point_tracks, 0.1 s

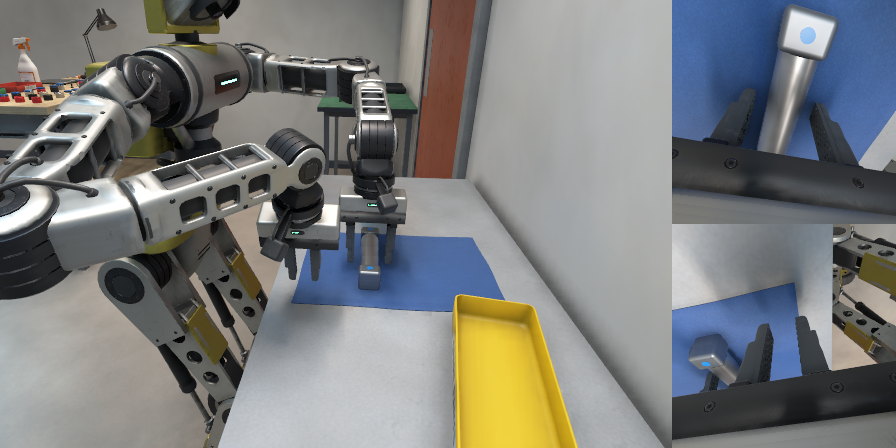R -50 73 657, 0 73 68, -100 -4 5, 24. L 60 56 753, -2 91 42, -100 -4 5, 56. Base. Camera 1241, 2 -91 -42
0: (298.2, 212.3, 0.575)
1: (317.1, 270.5, 0.655)
2: (289.1, 269.2, 0.658)
10: (372.0, 191.2, 0.703)
11: (347.4, 253.2, 0.755)
12: (389.6, 255.1, 0.751)
base: (0.000, 0.000, 0.000)

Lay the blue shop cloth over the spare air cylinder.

0: (298.1, 212.2, 0.575)
1: (317.1, 270.4, 0.656)
2: (289.0, 269.1, 0.658)
10: (368.9, 178.2, 0.702)
11: (346.5, 241.9, 0.751)
12: (385.0, 243.6, 0.748)
